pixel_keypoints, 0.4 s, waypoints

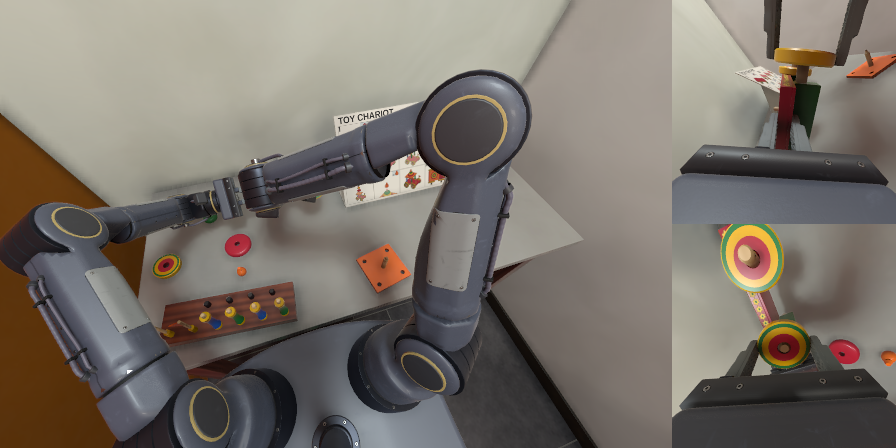R -166 -77 644, -19 -7 98, -3 100 7, 72. L -211 -94 727, 95 -25 17, 23 97 11, 17. Base. Camera 670, 0 -57 -82

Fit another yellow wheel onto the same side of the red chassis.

R431450517435431514434478513 L384464501427454497426444500 B500500500
